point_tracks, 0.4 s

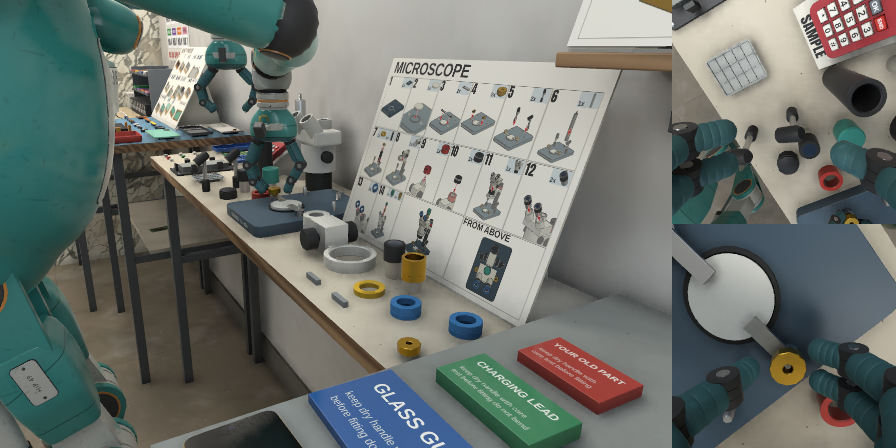R -117 -75 1047, 0 95 30, -98 -6 17, 32, tips 0 -25 145, 12 24 146, -12 24 146. L -240 -258 1214, 0 95 31, 100 1 -2, 57, tips 0 38 136, 12 -37 137, -12 -37 137. Base. Camera 305, 0 -95 -31
0: (272.5, 121.8, 1.011)
1: (287.4, 184.9, 1.043)
2: (261.6, 183.7, 1.052)
3: (0.000, -0.025, 0.145)
4: (0.012, 0.024, 0.146)
5: (-0.012, 0.024, 0.146)
10: (224.9, 52.4, 1.176)
11: (245.4, 108.4, 1.213)
12: (211.1, 108.3, 1.214)
13: (0.000, 0.038, 0.136)
14: (0.012, -0.037, 0.137)
15: (-0.012, -0.037, 0.137)
base: (0.000, 0.000, 0.000)

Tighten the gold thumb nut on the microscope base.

0: (271.6, 121.2, 1.013)
1: (285.0, 181.5, 1.066)
2: (263.3, 185.8, 1.033)
5: (-0.012, 0.025, 0.146)
10: (224.9, 52.3, 1.176)
11: (245.5, 108.4, 1.212)
12: (211.0, 108.2, 1.214)
13: (0.000, 0.038, 0.135)
